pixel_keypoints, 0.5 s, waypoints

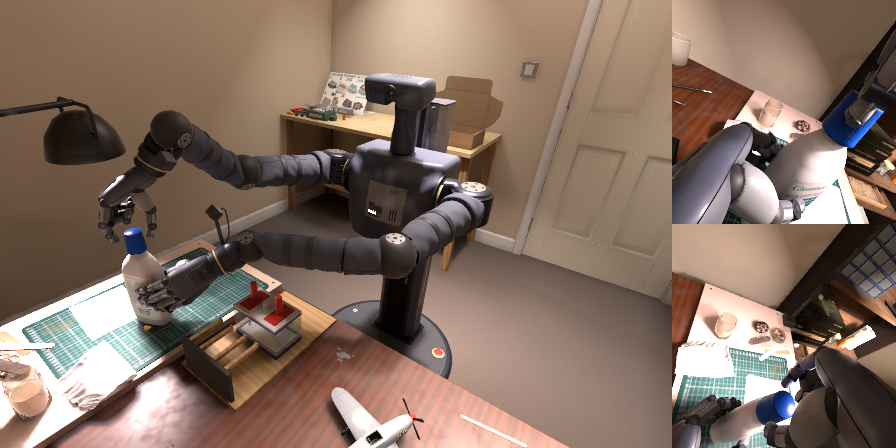R -403 21 720, -4 88 46, -91 16 -38, 28, tips 15 17 124, 15 77 125, 6 44 74, -10 40 66, -21 39 60. L -392 129 775, -90 24 37, 24 -44 86, 40, tips 15 -18 124, 21 -72 126, 4 -72 126, -12 -72 121, -28 -68 109. Base. Camera 593, 4 -88 -47

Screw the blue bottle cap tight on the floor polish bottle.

R282428501307506515287521485t500499500i500500500m500500500r500500500l500500500 L358572500323580492308598509t500479496i500512498m500507498r500502500l500499500 B500500500
